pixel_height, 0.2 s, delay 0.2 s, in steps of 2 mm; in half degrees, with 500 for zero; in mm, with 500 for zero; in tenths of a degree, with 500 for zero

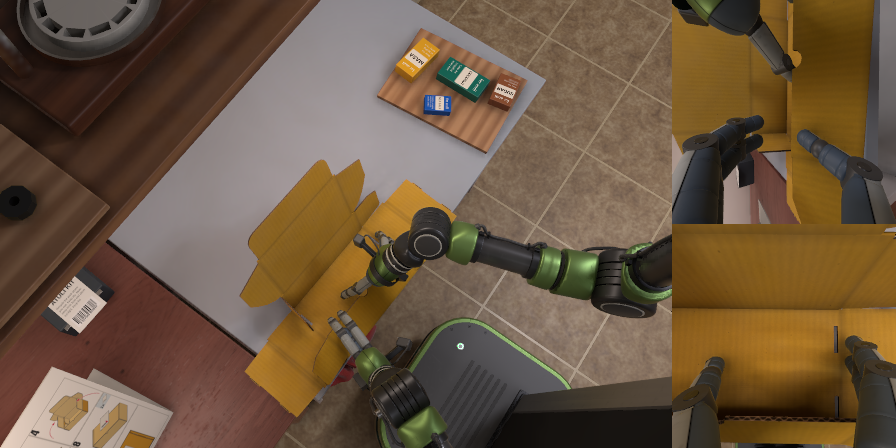R 66 1225 313, -30 92 23, 55 -3 83, 126, tips 0 -76 145, 12 74 147, -12 75 146. L 17 1174 172, -51 46 73, 30 89 -35, 36, tips 0 23 143, 12 -30 147, -12 -30 147. Base. Camera 1994, 0 95 31, 100 0 0

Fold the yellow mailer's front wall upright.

R365266380500498499492t500504501i500500500m500491504 L341326407500500500516t500516503i500500500m500500500 B500500500
